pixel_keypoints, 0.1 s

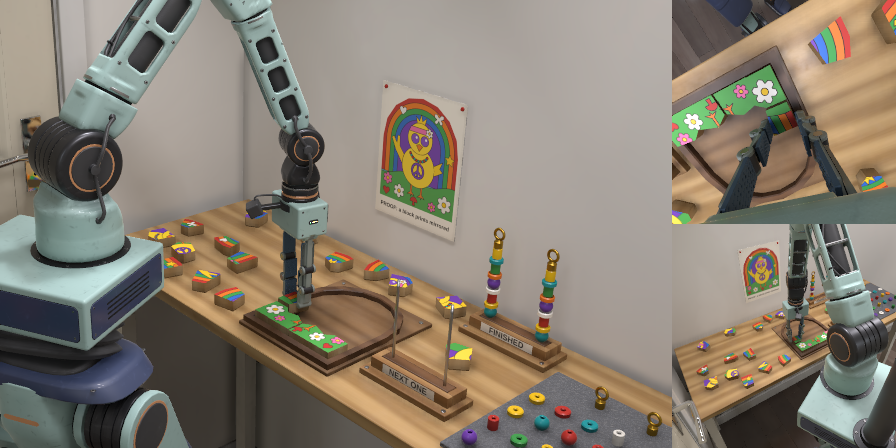R -70 119 1741, -4 92 39, -54 -35 76, 38. Base. Camera 848, 4 -92 -39

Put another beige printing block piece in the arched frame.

R460510500465610502451593499 B500500500
